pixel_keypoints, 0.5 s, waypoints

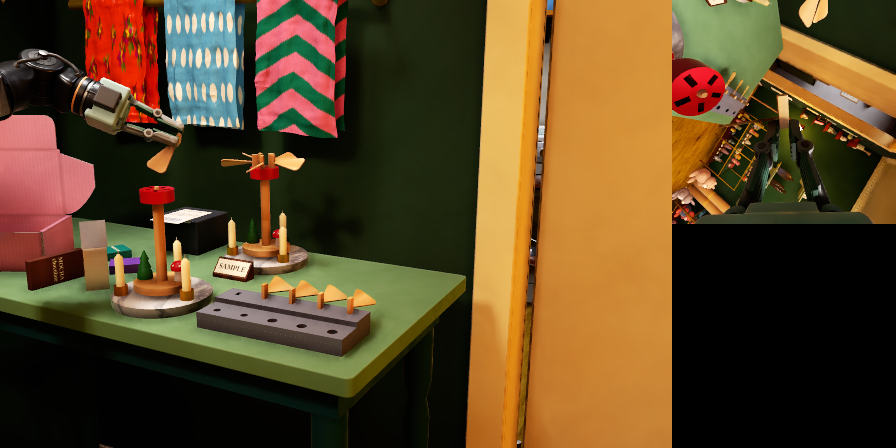R -273 -151 1166, 91 38 15, 33 -91 26, 12. Base. Camera 426, 0 -97 -24

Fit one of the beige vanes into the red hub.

R240337494314354481317344494 B500500500
